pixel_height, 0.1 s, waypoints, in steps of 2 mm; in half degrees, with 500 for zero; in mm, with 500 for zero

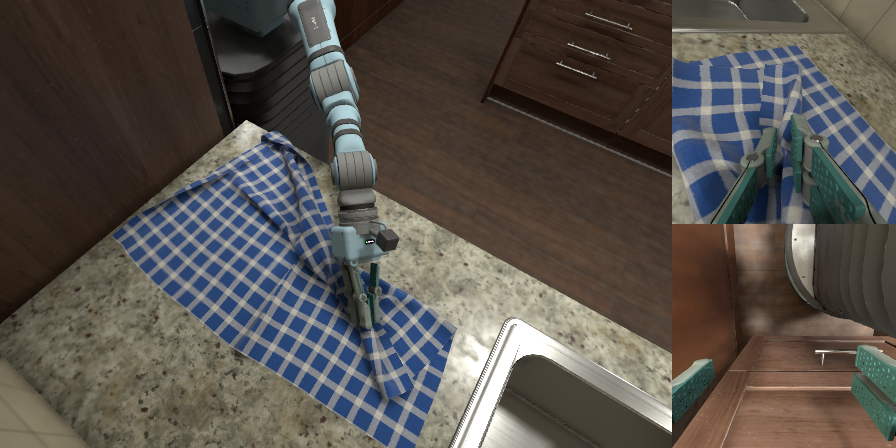R -544 877 1011, 0 100 0, 82 0 -57, 120. L 71 591 201, 12 59 -80, -87 -33 -38, 13. Camera 1527, 3 85 53, 100 -3 0

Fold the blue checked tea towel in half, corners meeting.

R166106325500500500500 L367314464498500508494
